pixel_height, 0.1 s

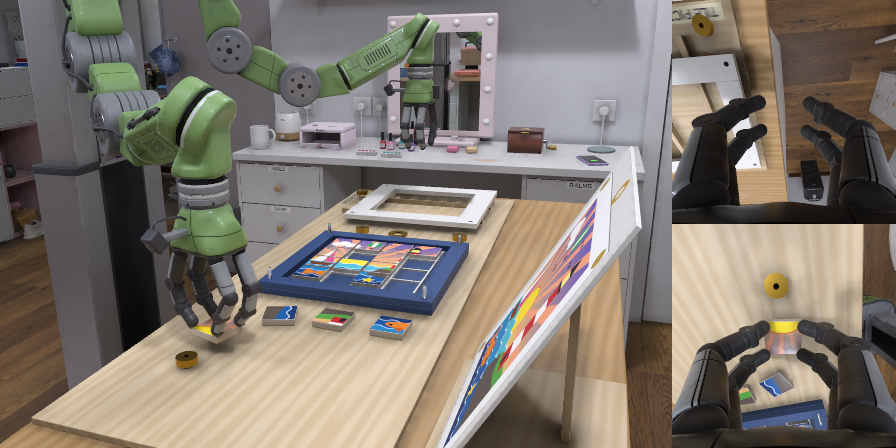R -163 350 769, 0 100 0, -80 0 59, 28, tips 18 -22 146, 18 22 146, -18 22 146, -18 -25 146. L 196 276 1595, 0 100 0, 45 0 89, 39, tips 18 27 147, 18 -28 146, -18 -28 146, -18 28 147. Base. Camera 400, -1 29 96, 100 3 0

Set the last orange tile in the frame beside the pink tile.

R225297068500497500485t500509496i500485495m500485495r500517494 L418140124500500500500t500501500i500500500m500500500r500500500 B500500500
